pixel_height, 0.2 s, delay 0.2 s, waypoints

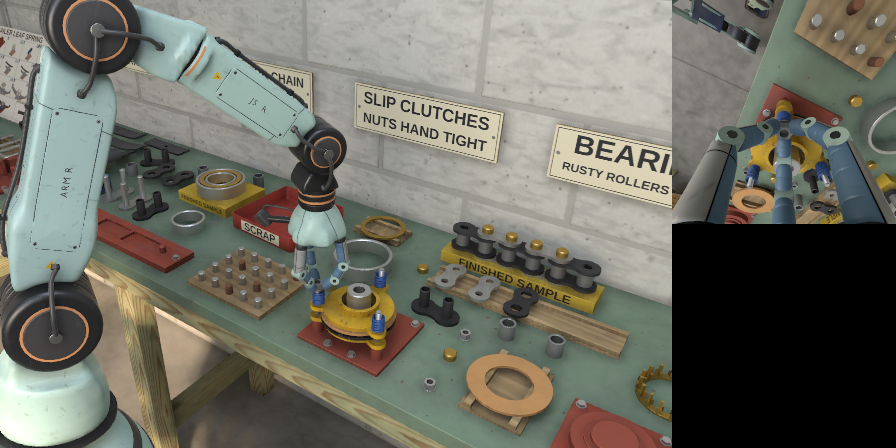R -29 593 852, 0 100 0, 63 0 77, 11, tips 0 -13 147, 11 8 146, -12 7 146. Base. Camera 707, 0 49 87, 100 0 0

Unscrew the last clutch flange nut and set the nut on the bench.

R316280113500398500489t500514493i487488491m515492491
